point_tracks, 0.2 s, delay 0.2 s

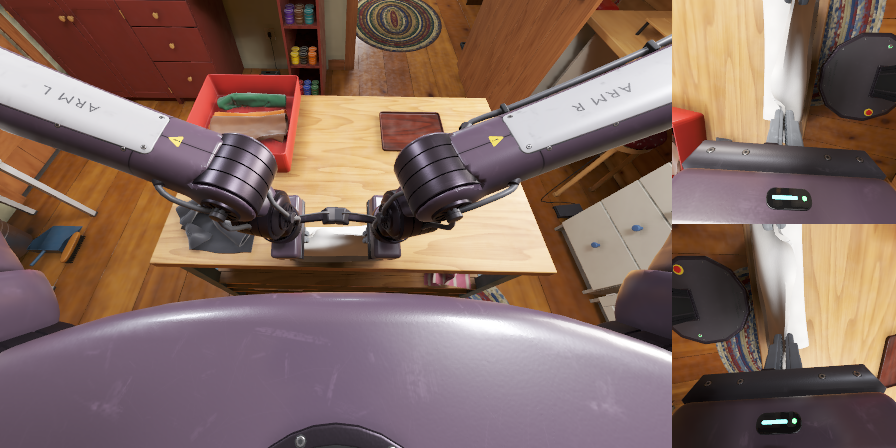R 71 29 531, -14 22 97, 0 -98 22, 4. L -71 28 533, 15 22 97, 0 98 -22, 3. Base. Head 0 63. Camera 604, 0 -46 -89
0: (386.2, 224.5, 0.415)
1: (367.4, 241.4, 0.528)
2: (367.1, 230.6, 0.534)
10: (283.6, 224.3, 0.417)
11: (302.6, 240.9, 0.530)
12: (302.8, 230.6, 0.535)
base: (0.000, 0.000, 0.000)
head: (-0.001, 1.100)

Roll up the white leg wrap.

0: (386.5, 194.1, 0.413)
1: (367.7, 215.1, 0.528)
2: (367.4, 204.5, 0.532)
10: (283.7, 193.6, 0.414)
11: (302.5, 214.6, 0.529)
12: (302.7, 204.2, 0.533)
head: (0.000, 1.099)
